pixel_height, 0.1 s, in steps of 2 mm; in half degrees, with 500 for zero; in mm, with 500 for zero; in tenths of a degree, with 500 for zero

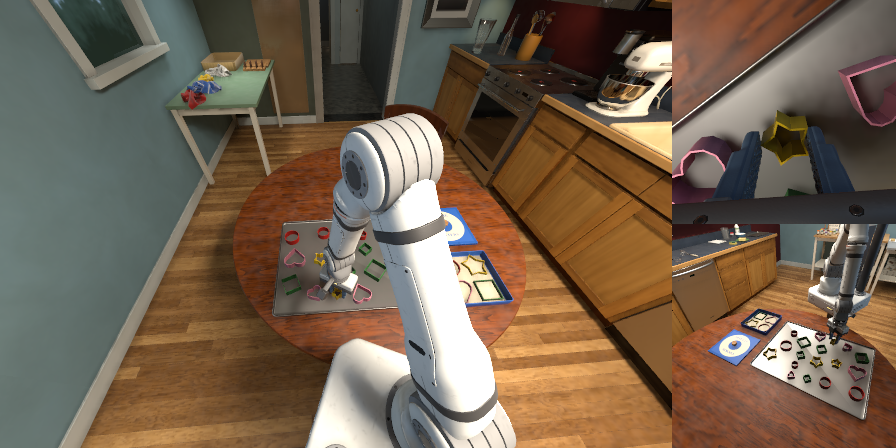R 8 731 335, 0 100 0, -89 0 45, 36. Base. Camera 1517, 0 75 66, 100 0 0

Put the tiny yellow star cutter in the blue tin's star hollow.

R338287405500500500496 B500500500
